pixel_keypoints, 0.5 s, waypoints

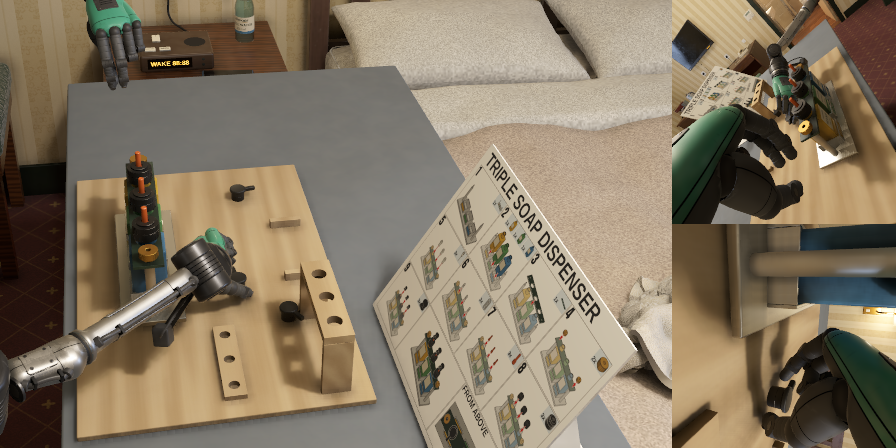R -151 87 1420, 50 32 81, -68 -44 59, 22, tips 15 21 125, 15 73 125, 6 43 74, -10 41 65, -21 39 59. L -357 -236 1557, 14 93 35, -38 -28 88, 20, tips 15 -29 125, 24 -64 125, 6 -64 126, -10 -40 66, -21 -39 59. Base. Camera 902, 4 -82 -56

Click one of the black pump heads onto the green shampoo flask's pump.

R331523472394572472375550475t500499500i500500500m500500499r500500500l500500499 L263171500278279499282284501t500500500m500500500r500500500l499500499 B500500500
